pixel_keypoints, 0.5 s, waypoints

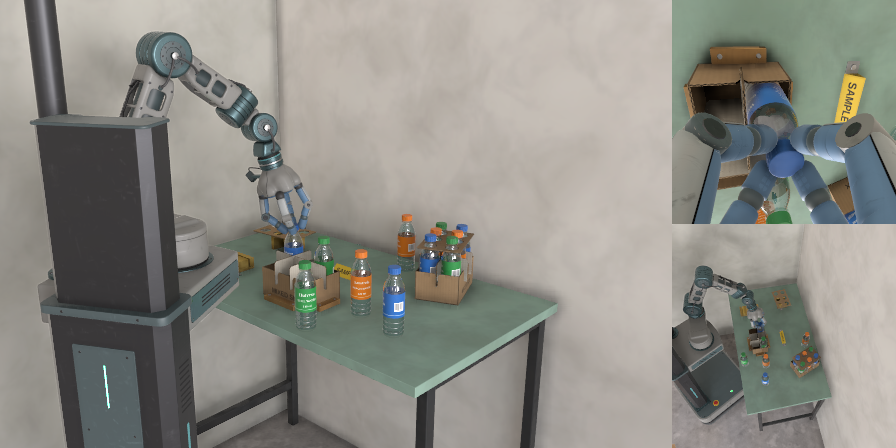R -110 3 1807, 28 90 33, 96 -28 -5, 23, tips 0 -20 157, 20 0 157, 0 22 158, -21 0 157. Base. Camera 696, -1 -96 -29

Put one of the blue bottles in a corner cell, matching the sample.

R441441502450508502461504502t500504499i495500498m500493498r505500498 B500500500
